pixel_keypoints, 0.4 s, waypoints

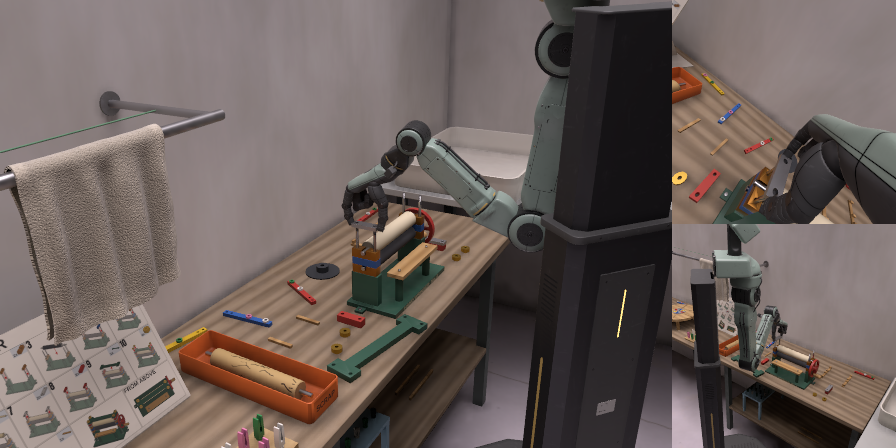R 75 -5 1604, 3 92 39, -85 -18 49, 45, tips 19 12 149, 19 97 150, 8 54 76, -13 51 68. Base. Camera 866, -3 -92 -39

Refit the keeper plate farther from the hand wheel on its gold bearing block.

R527434502537503504520497499t500514499i501486499m500499501r500499501 B500500500
